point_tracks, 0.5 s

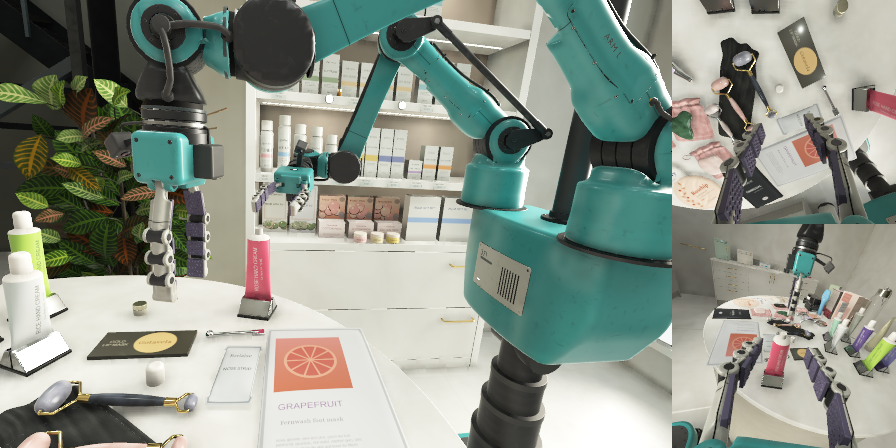R -119 -37 679, -16 47 -87, -99 -10 13, 63. L -183 58 409, -6 97 24, 9 -23 97, 60. Camera 320, 7 -97 -24
0: (291.4, 181.9, 0.783)
1: (295.2, 206.3, 0.673)
2: (254.6, 202.5, 0.684)
10: (176.9, 170.7, 0.381)
11: (197.6, 260.9, 0.448)
12: (161.9, 285.9, 0.370)

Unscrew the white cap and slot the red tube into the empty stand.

done
